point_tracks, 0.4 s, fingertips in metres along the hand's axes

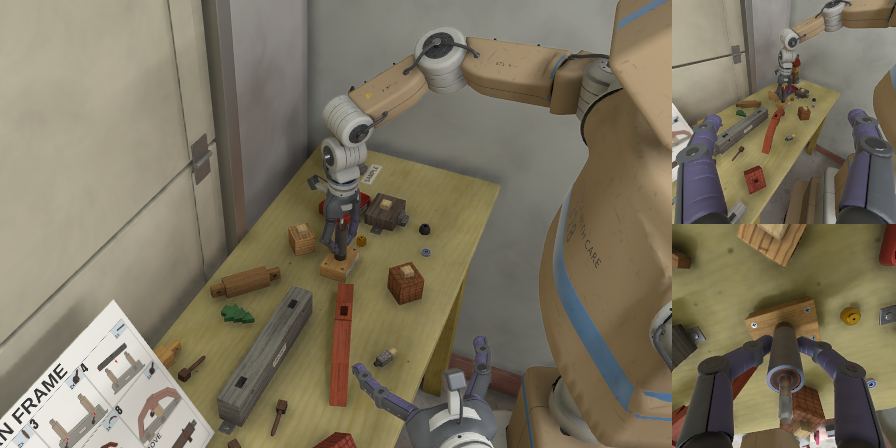R 10 42 1445, -2 76 65, 67 -47 58, 19, tips 0 -17 145, 0 19 146. L 101 160 814, -17 -46 87, 98 -20 9, 126, tips 0 75 146, 0 -74 147. Base. Camera 1035, 3 -76 -65
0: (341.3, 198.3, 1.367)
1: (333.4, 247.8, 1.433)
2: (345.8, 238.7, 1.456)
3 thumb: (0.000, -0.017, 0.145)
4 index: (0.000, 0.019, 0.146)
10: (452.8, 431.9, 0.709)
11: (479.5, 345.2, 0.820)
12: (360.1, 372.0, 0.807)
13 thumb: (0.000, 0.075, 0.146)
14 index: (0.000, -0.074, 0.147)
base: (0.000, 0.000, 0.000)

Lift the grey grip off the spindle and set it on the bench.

0: (341.3, 197.2, 1.366)
1: (335.9, 244.9, 1.437)
2: (343.3, 239.5, 1.450)
3 thumb: (0.000, 0.013, 0.129)
4 index: (0.000, -0.023, 0.120)
10: (452.7, 432.0, 0.709)
11: (479.4, 345.3, 0.820)
12: (360.0, 372.0, 0.807)
